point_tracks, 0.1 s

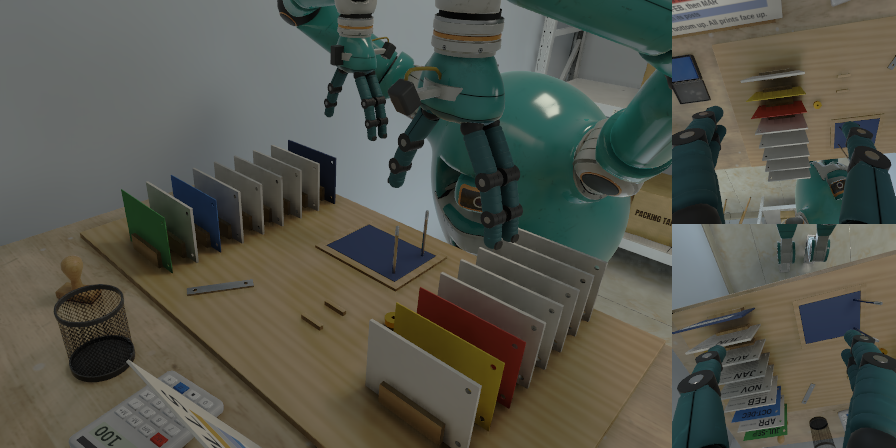R 29 -190 957, -2 88 48, 57 40 -72, 126, tips 0 -75 146, 12 74 147, -12 74 147. L 111 -25 538, -2 88 48, -57 -41 72, 126, tips 0 75 145, 12 -74 147, -12 -74 147. Base. Camera 512, 2 -88 -48
0: (353.7, 50.3, 0.900)
1: (328.8, 108.7, 1.010)
2: (376.3, 129.8, 0.905)
3: (0.000, -0.075, 0.146)
4: (0.012, 0.074, 0.147)
5: (-0.012, 0.074, 0.147)
10: (459.6, 80.4, 0.480)
11: (397.0, 174.6, 0.590)
12: (500.5, 228.4, 0.485)
13: (0.000, 0.075, 0.145)
14: (0.012, -0.074, 0.147)
15: (-0.012, -0.074, 0.147)
base: (0.000, 0.000, 0.000)

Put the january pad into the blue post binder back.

0: (354.7, 50.0, 0.900)
1: (329.5, 108.4, 1.010)
2: (377.2, 129.5, 0.905)
10: (461.2, 79.8, 0.480)
11: (398.4, 174.1, 0.590)
12: (502.2, 227.8, 0.485)
base: (0.024, -0.012, 0.089)
